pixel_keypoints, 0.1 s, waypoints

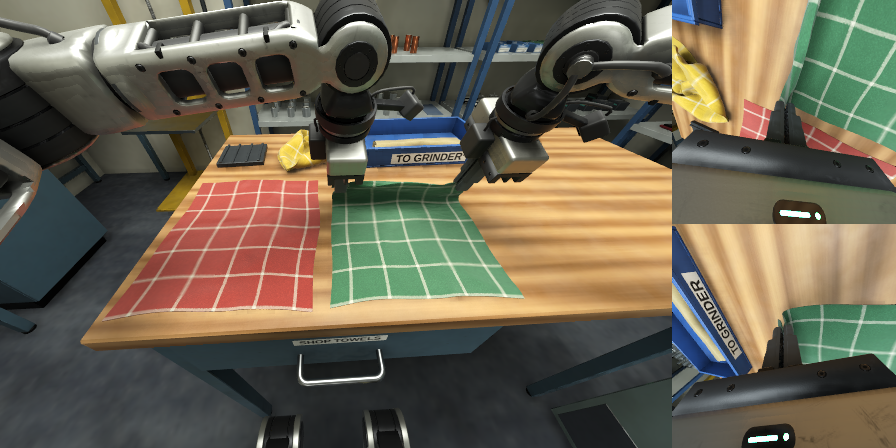R 224 -74 394, -2 43 90, 6 90 -43, 2. L 8 -70 385, -2 43 90, 5 90 -42, 3. Base. Head -3 43. Camera 1120, 0 -73 -68

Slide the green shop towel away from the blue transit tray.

R684388452626446475629460485 L508391450504466481503444478 B499500500 E501500
